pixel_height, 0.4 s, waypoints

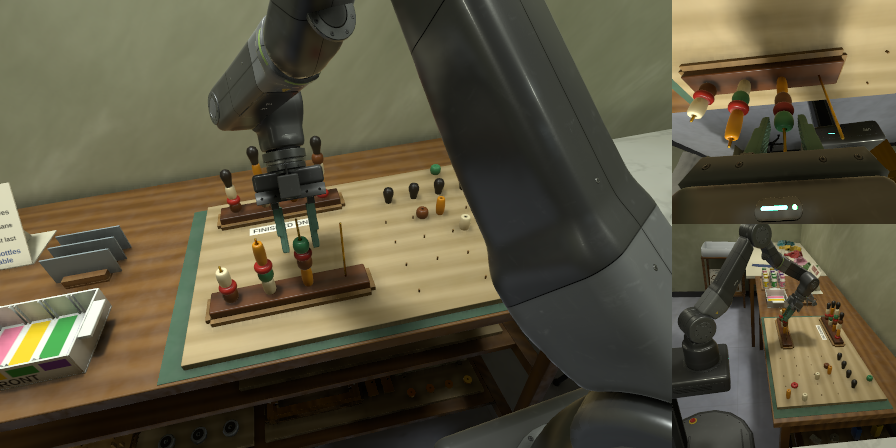R -95 391 459, 9 86 -49, 98 0 18, 39. Base. Camera 533, -6 61 79, 100 9 0

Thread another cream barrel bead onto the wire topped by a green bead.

R298232155500500500500 B500500500
